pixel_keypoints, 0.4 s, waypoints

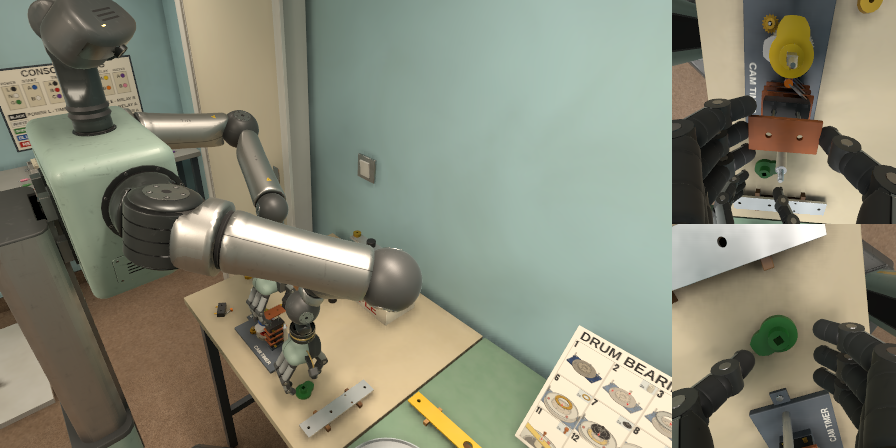R -86 384 1049, -5 86 51, -90 18 -40, 48, tips 0 -34 145, 23 32 147, 0 32 146, -23 32 147. L -169 234 1135, -2 86 51, 77 -31 55, 54, tips 0 37 145, 23 -31 146, 0 -35 147, -23 -31 146. Base. Camera 939, 0 -85 -53

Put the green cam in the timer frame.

R466676499478721501451735498t500500500i500499500m500500500r500499500 L434577502446622498428636506t500495499i500501500m500505499r500500499 B500500500
